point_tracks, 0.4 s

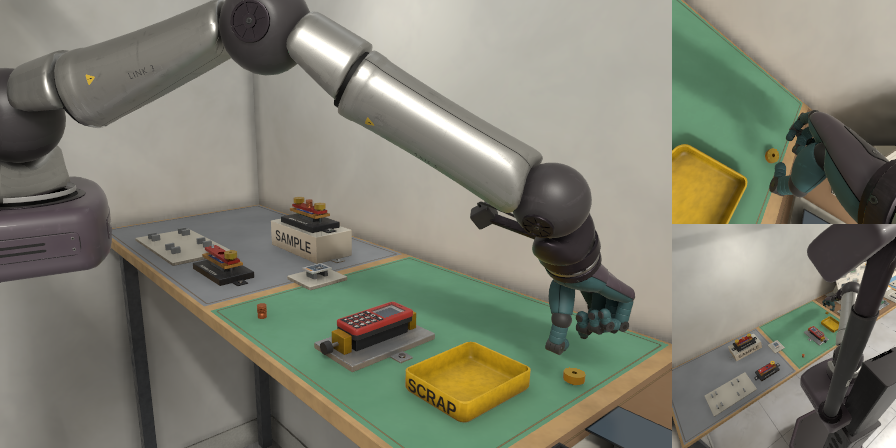R 299 154 695, 1 97 25, 78 -16 60, 22, tips 16 21 107, 17 73 107, 7 43 74, -10 41 66, -22 39 59. Base. Camera 379, -1 -97 -25
0: (582.8, 254.9, 0.665)
1: (563.7, 350.9, 0.682)
2: (581.2, 340.9, 0.708)
3: (0.016, 0.021, 0.107)
4: (0.017, 0.073, 0.107)
5: (0.007, 0.043, 0.074)
6: (-0.010, 0.041, 0.066)
7: (-0.022, 0.039, 0.059)
base: (0.000, 0.000, 0.000)

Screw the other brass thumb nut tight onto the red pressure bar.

0: (586.0, 270.2, 0.666)
1: (567.4, 365.7, 0.684)
2: (585.0, 354.9, 0.709)
4: (0.016, 0.073, 0.107)
6: (-0.010, 0.040, 0.065)
7: (-0.021, 0.039, 0.059)
